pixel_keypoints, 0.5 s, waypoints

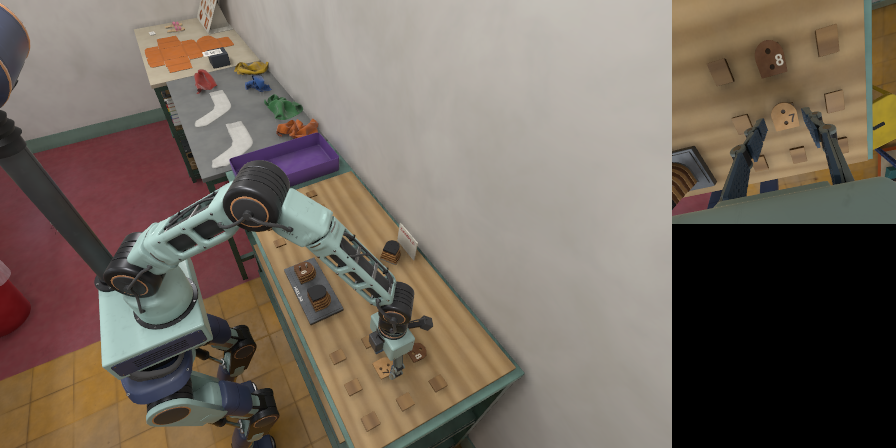R 131 351 942, 3 68 73, 44 65 -62, 63. Base. Camera 995, -3 -68 -73

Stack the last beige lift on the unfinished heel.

R552677519541687517557728517
